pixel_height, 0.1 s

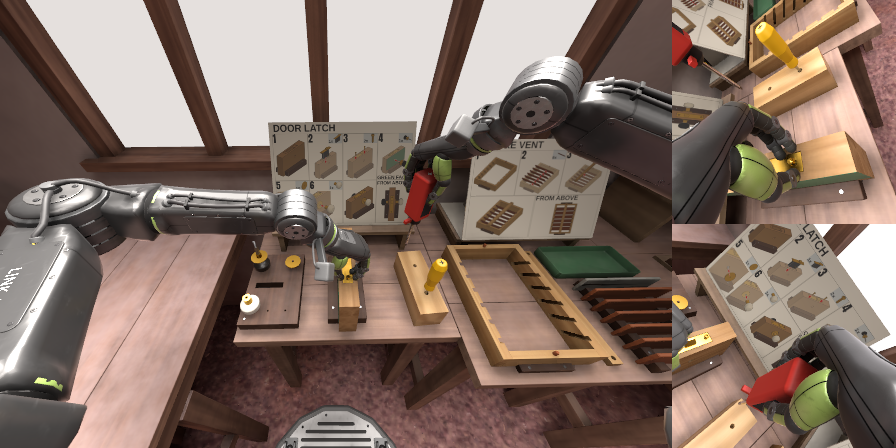R 173 270 378, 0 100 0, -51 0 86, 36, tips 16 20 125, 21 71 126, 4 71 125, -12 70 121, -28 64 109. L 28 440 293, -6 100 1, -95 -6 -31, 16, tips 14 -30 124, 24 -62 125, 7 -61 125, -10 -40 65, -21 -39 58. Base. Head 0 43. Camera 592, 0 69 72, 100 0 0

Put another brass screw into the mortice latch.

R420191324500500500485t503542484i500475492m501487496r501495498l500500500 L347273153500500500501t500499500i500499500m500498501r500500501l500500501 B500500500
